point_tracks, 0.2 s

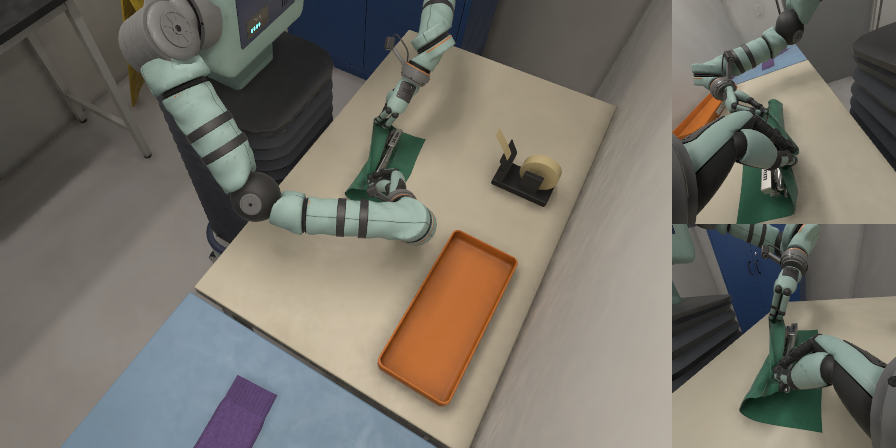R 75 -90 1049, -64 -6 77, 58 -70 43, 0, tips 14 43 103, 18 48 105, 4 34 102. L 101 -236 1108, -40 39 83, 22 -84 50, 0, tips 10 -34 105, 19 -40 105, 3 -39 106. Base. Camera 883, -1 -52 -85
0: (411.5, 181.2, 0.956)
1: (367.0, 184.8, 1.044)
2: (372.0, 178.7, 1.053)
3: (0.014, 0.043, 0.103)
4: (0.018, 0.048, 0.105)
5: (0.004, 0.034, 0.102)
10: (406.3, 87.5, 1.009)
11: (379.8, 117.0, 1.113)
12: (378.3, 123.3, 1.103)
13: (0.010, -0.034, 0.105)
14: (0.019, -0.040, 0.105)
15: (0.003, -0.039, 0.106)
base: (0.000, 0.000, 0.000)

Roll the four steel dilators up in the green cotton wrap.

0: (411.3, 181.4, 0.956)
1: (366.8, 184.9, 1.044)
2: (371.9, 178.8, 1.053)
3: (0.019, 0.077, 0.077)
4: (0.016, 0.021, 0.090)
5: (0.005, 0.026, 0.097)
10: (412.8, 90.1, 1.009)
11: (383.1, 117.6, 1.112)
12: (381.4, 123.9, 1.102)
13: (0.020, -0.077, 0.076)
14: (0.013, -0.012, 0.086)
15: (0.005, -0.023, 0.095)
